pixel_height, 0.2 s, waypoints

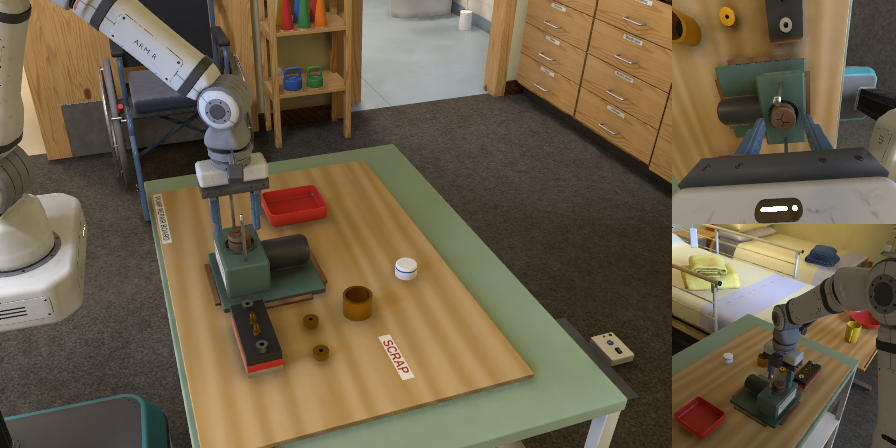R -170 619 961, 0 100 0, -95 0 -31, 55. Base. Camera 746, 0 54 84, 100 0 0

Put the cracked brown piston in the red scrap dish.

R237230114500500500500
